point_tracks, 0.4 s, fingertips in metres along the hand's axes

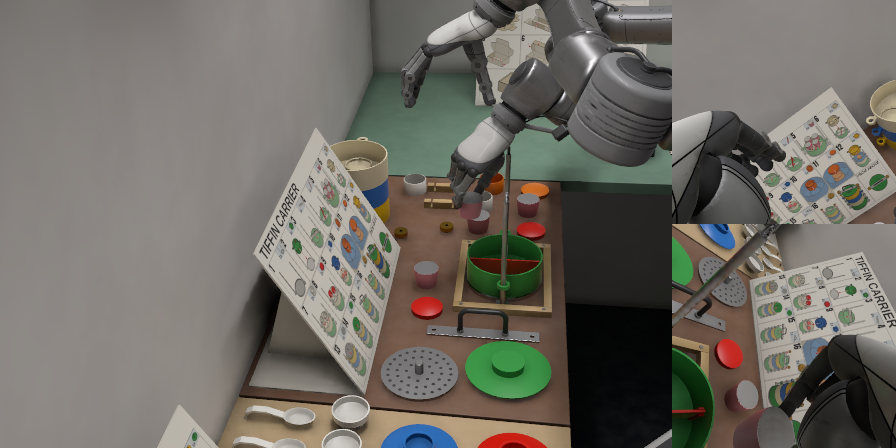R 241 -49 1558, -16 70 69, -76 36 -54, 26, tips 13 19 134, 17 74 135, 7 48 72, -11 45 64. L 182 -204 1351, 7 85 53, 98 4 -21, 104, tips 9 10 133, 25 -112 135, 6 -113 135, -11 -113 131. Base. Camera 950, -7 -85 -53
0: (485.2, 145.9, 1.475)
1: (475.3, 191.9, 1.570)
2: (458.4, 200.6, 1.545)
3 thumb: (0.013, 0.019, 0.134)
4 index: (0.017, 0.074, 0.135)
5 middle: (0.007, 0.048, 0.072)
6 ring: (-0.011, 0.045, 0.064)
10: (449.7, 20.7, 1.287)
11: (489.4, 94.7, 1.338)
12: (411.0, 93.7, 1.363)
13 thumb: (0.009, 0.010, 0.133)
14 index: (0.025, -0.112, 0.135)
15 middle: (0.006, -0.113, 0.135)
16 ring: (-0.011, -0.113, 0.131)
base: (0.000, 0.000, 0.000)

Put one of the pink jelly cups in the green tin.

0: (505.2, 172.2, 1.471)
1: (494.6, 217.2, 1.564)
2: (481.6, 222.3, 1.551)
3 thumb: (0.013, 0.026, 0.133)
4 index: (0.017, 0.068, 0.134)
6 ring: (-0.011, 0.044, 0.064)
10: (449.8, 20.5, 1.287)
11: (489.5, 94.6, 1.337)
12: (411.0, 93.5, 1.363)
